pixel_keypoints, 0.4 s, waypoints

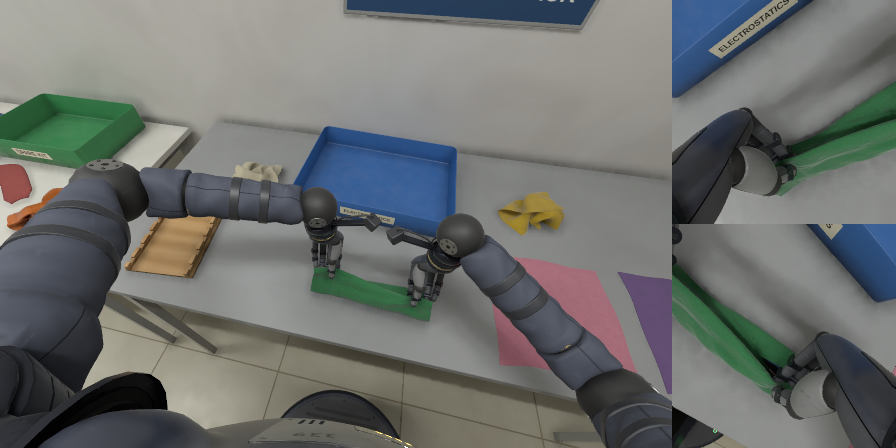R 175 170 612, -15 94 30, 12 -28 95, 0, tips 15 40 123, 21 52 126, 4 50 125, -13 47 122, -28 49 110. L -7 114 656, -3 93 37, -17 36 -92, 0, tips 14 -38 124, 22 -49 125, 4 -48 124, -12 -47 122, -28 -49 109. Base. Head 10 52. Camera 642, 0 -61 -79

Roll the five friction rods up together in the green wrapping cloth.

R589524532577600525576593525t501515494i499489496m500497498r500500500l500500500 L499496518496569501498562512t503483493i497512495m501502499r500500500l500500500 B500500500 E500500
